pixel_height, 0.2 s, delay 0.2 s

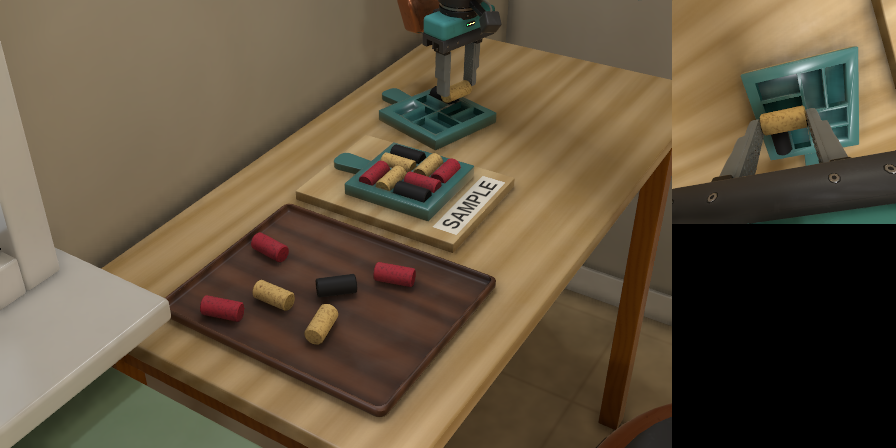R 168 662 1342, 0 100 0, -78 0 -62, 48. Camera 729, -2 57 82, 100 4 0

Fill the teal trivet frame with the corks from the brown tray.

R456093045500500500495
